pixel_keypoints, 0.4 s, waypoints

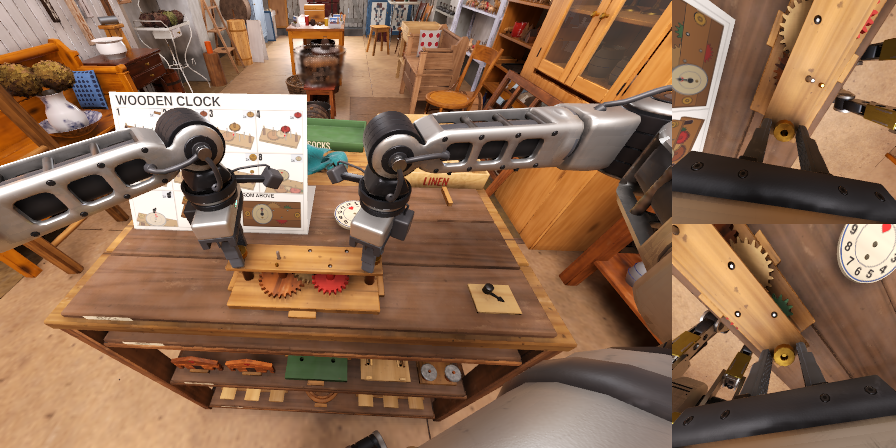R 65 56 446, 0 71 71, 47 -62 62, 35. L -173 47 453, 0 71 71, 16 70 -70, 35. Base. Head -23 45. Camera 468, 0 -71 -71

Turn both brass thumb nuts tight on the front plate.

R545467499534551524539539475 L380460500401545528403531474 B500500501 E501500
